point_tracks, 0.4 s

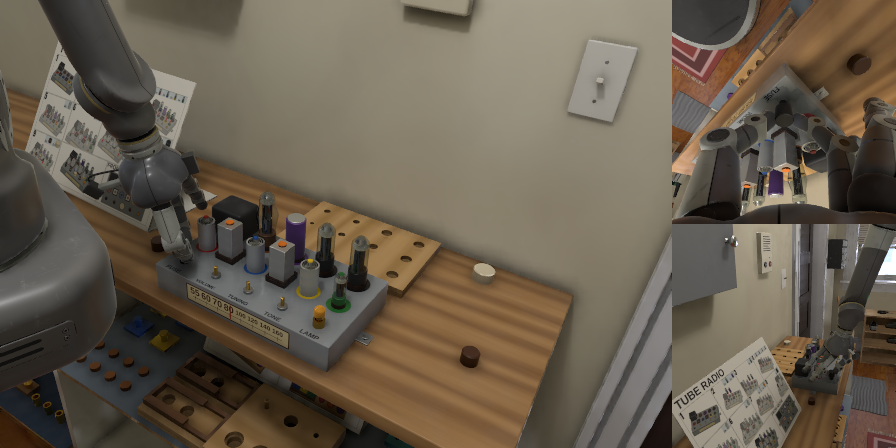R -249 30 914, 17 78 60, -21 -57 80, 19, tips 0 -22 175, 30 108 169, 0 20 177, -30 106 171. Base. Camera 610, 7 -85 -52
0: (156.7, 180.6, 0.842)
1: (183.1, 248.2, 0.898)
2: (183.2, 234.1, 0.929)
3: (0.000, -0.022, 0.175)
4: (0.030, 0.108, 0.169)
5: (0.000, 0.020, 0.177)
6: (-0.030, 0.106, 0.171)
base: (0.000, 0.000, 0.000)

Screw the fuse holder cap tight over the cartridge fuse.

0: (155.3, 180.2, 0.841)
1: (181.6, 245.5, 0.903)
2: (182.2, 236.8, 0.923)
3: (0.000, -0.011, 0.171)
4: (0.030, 0.100, 0.174)
5: (0.000, 0.005, 0.171)
6: (-0.030, 0.097, 0.175)
